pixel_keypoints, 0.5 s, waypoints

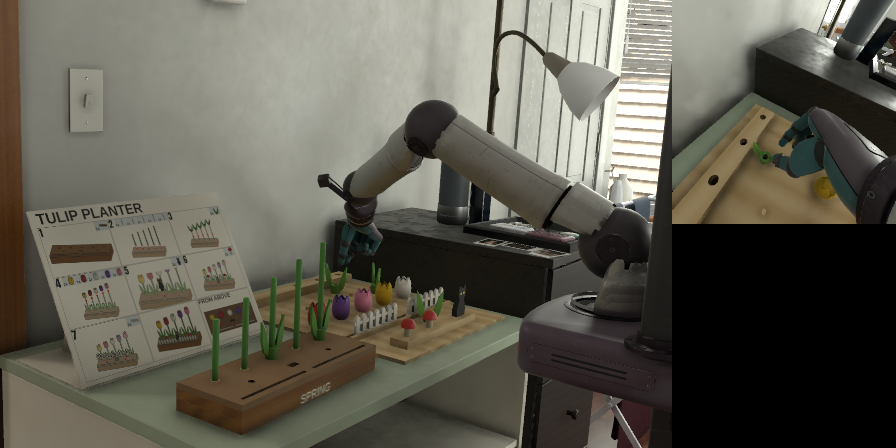R 22 80 1847, -37 86 35, 51 -13 85, 5, tips 15 32 125, 15 61 126, 6 44 74, -10 40 66, -21 39 60. Base. Camera 495, 5 -98 -17

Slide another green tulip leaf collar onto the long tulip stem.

R528507503506574505510573502t500500500i499500500m500500500r500500501l500500500 B500500500
